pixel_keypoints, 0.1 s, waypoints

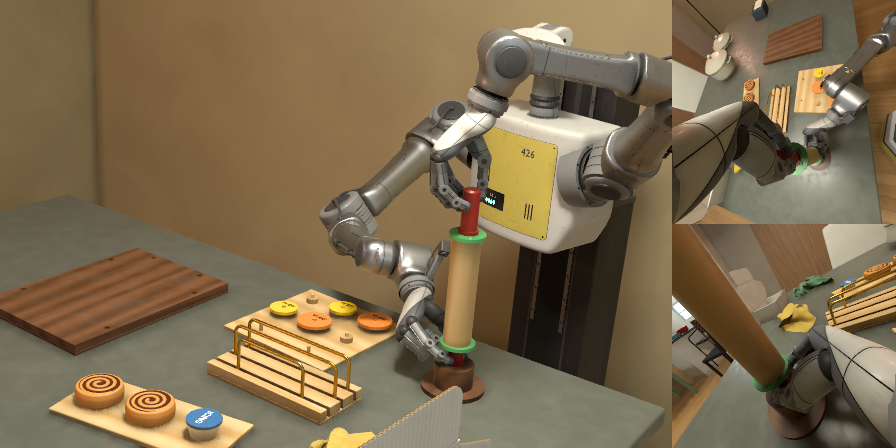R 197 224 1667, 62 67 -41, -70 23 -68, 12, tips 15 29 134, 17 66 136, 7 49 68, -11 47 60. L 216 -44 1579, 29 91 30, 96 -27 -12, 11, tips 16 -35 134, 24 -52 133, 7 -72 136, -12 -61 132. Base. Camera 822, 5 -94 -34

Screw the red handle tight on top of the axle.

R568625501617696499610703504t501530490i505471488m500500500r500500500 L614353506639457499627461501t498474490i500504498m499515495r501506497 B500500500
